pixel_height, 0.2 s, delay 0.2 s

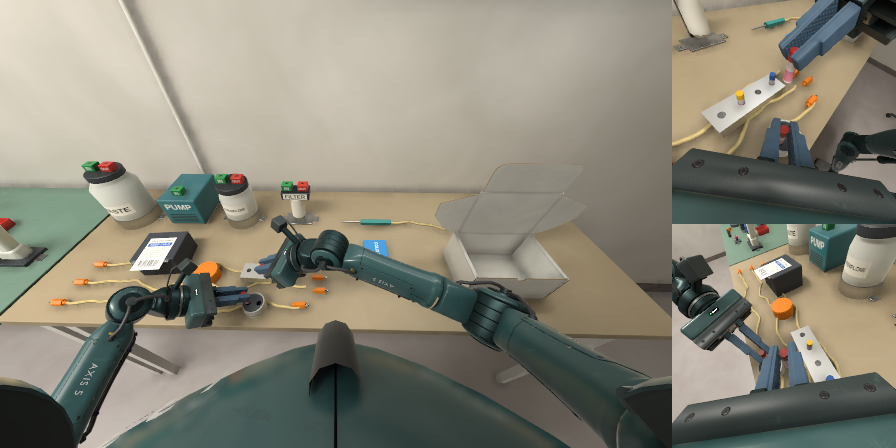R -176 450 310, -79 57 22, 26 -1 96, 12. L -230 515 271, 71 57 41, 50 0 -87, 12. Base. Head 0 45. Camera 587, 0 70 71, 100 0 0

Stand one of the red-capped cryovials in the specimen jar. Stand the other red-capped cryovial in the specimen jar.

R262265137500500500489 L243295063500500500488 E500500
